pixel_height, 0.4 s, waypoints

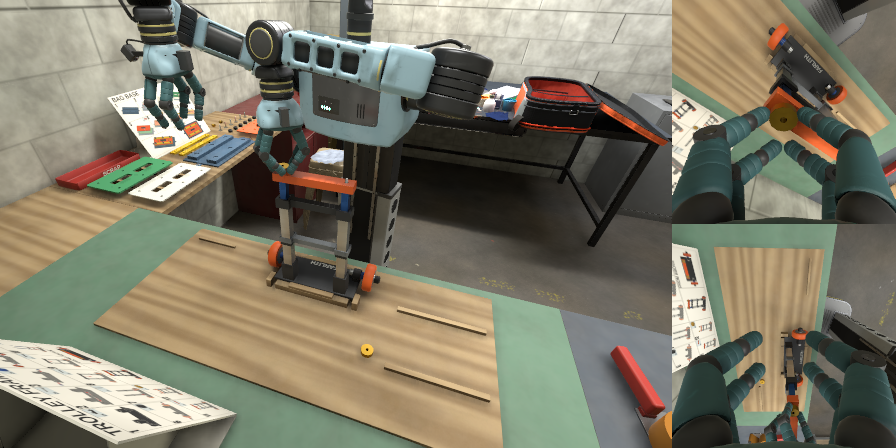R -309 213 656, 1 100 1, 29 -1 96, 40, tips 18 -28 131, 19 28 131, -19 28 131, -19 -28 131. L -98 291 602, 3 100 -7, 93 0 37, 25, tips 19 20 132, 19 -21 131, -19 -10 128, -19 8 128. Base. Camera 652, 1 58 81, 100 -3 0

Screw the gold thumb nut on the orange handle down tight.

R180116440500500500499t500500500i500500500m500500500r500500500 L288163362500395500512t500507500i500495499m500486503r500516503 B500500500
